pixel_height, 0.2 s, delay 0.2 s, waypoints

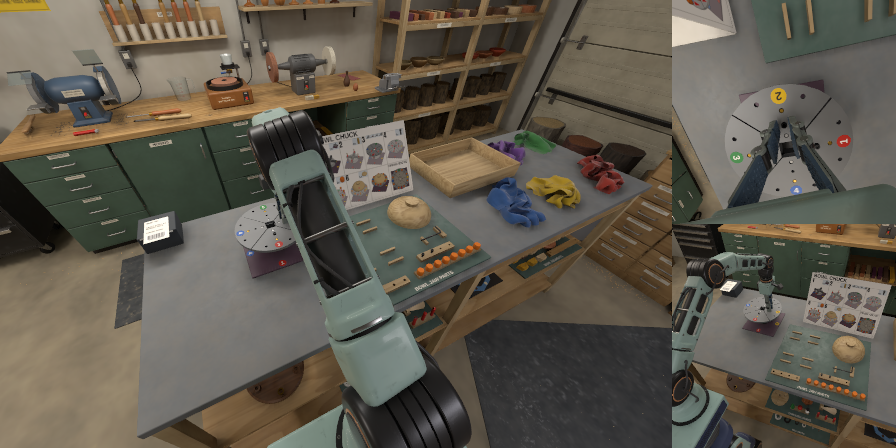R -171 584 669, 0 100 0, 50 0 -86, 18. Base. Camera 716, 0 68 73, 100 0 0

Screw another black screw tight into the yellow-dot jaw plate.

R283214131500392500500 B500500500
